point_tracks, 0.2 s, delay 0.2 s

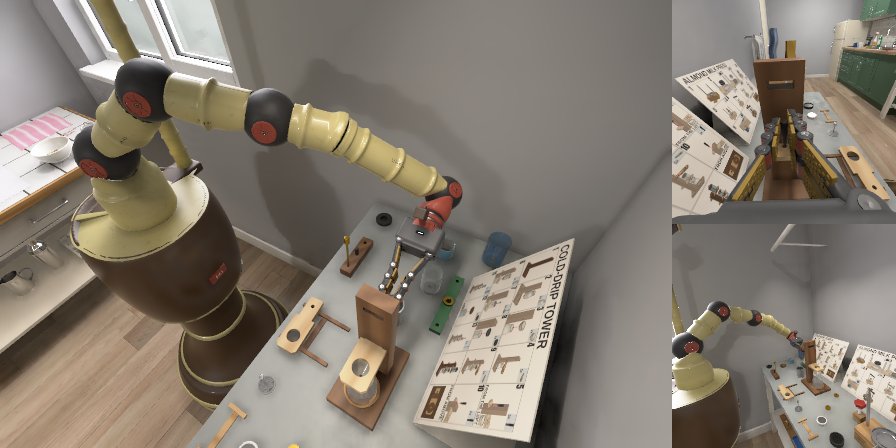R 105 150 677, -51 79 -34, -84 -35 42, 11. Base. Camera 838, -8 -67 -74
0: (413.0, 249.0, 0.718)
1: (394.4, 301.3, 0.670)
2: (380.7, 294.5, 0.683)
base: (0.000, 0.000, 0.000)

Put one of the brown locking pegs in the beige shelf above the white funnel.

0: (413.4, 250.1, 0.719)
1: (392.6, 301.2, 0.674)
2: (383.6, 296.7, 0.682)
